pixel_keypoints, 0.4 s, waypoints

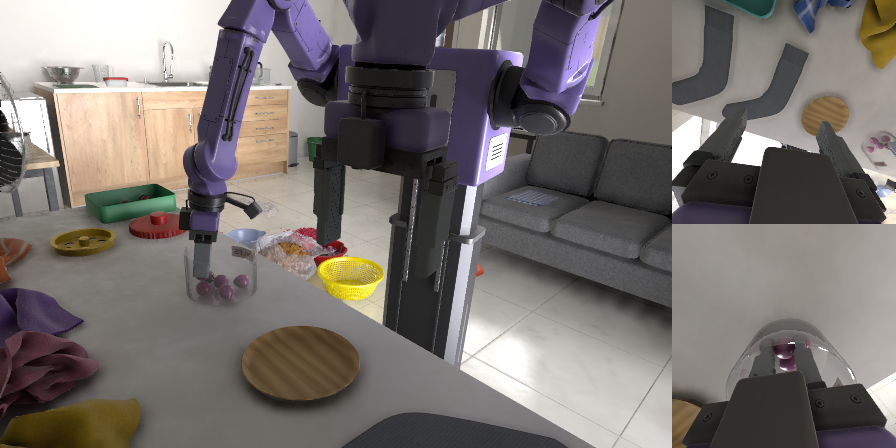R -261 83 894, -17 93 32, -18 -35 92, 29. L 36 18 418, -5 94 35, -81 -24 54, 94. Base. Camera 1234, 5 -94 -35

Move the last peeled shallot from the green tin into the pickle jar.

R371475500365572495367552505 L549328500 B500500500
